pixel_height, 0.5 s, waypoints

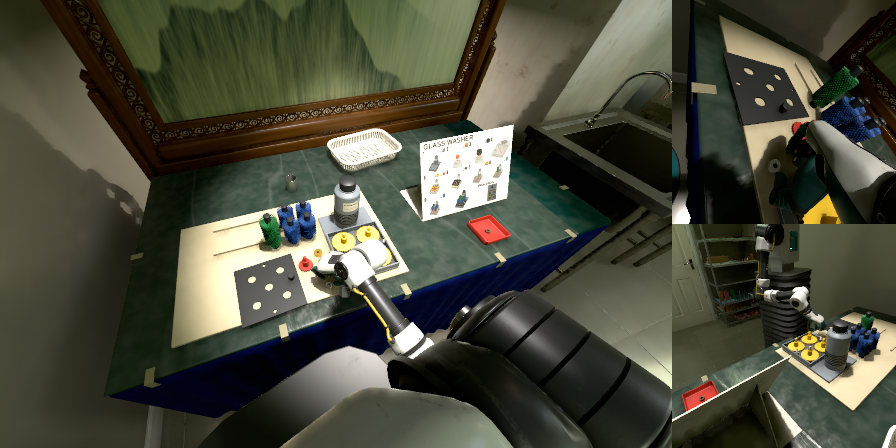R -17 709 368, 0 100 0, -90 0 44, 17, tips 17 25 107, 17 69 108, 6 44 74, -10 40 66, -21 39 59. Base. Head -32 49. Camera 745, 0 76 65, 100 0 0

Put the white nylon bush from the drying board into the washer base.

R328285006500500500499t501500500i500500500m500500500r500500499l501500499 B500500500 E500500
